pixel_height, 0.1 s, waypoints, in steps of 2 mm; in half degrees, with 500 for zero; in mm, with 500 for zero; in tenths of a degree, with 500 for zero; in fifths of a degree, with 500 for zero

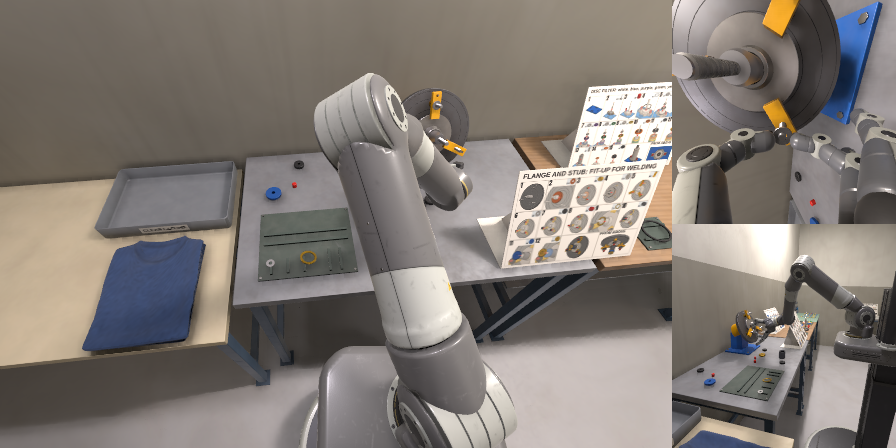R 235 648 739, -10 42 90, 4 91 -42, 17, tips 0 -23 158, 30 95 176, 0 18 160, -30 95 176. Base. Head 0 54. Camera 1694, 0 81 59, 100 0 0

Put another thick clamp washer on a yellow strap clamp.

R409154522500499499485t500505498m500492497r500500500 B500500500
